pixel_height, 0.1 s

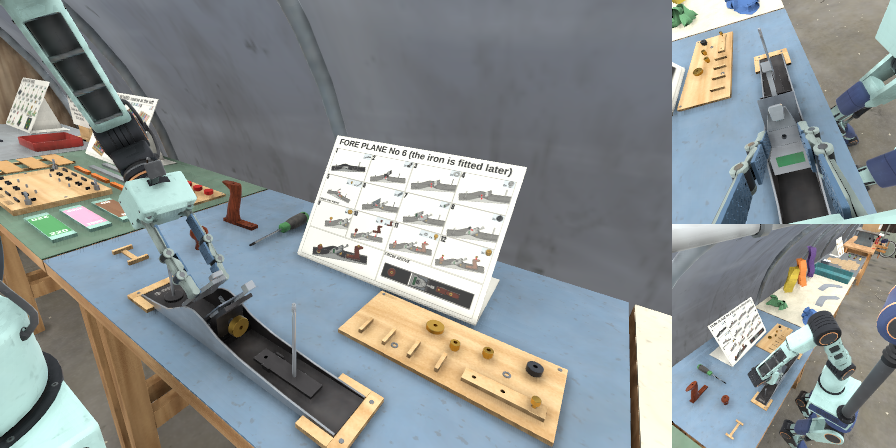R -201 327 503, 56 71 -42, -60 -1 -80, 42. Base. Camera 423, 2 41 91, 100 -4 0

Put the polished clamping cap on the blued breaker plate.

R210281094500499501490
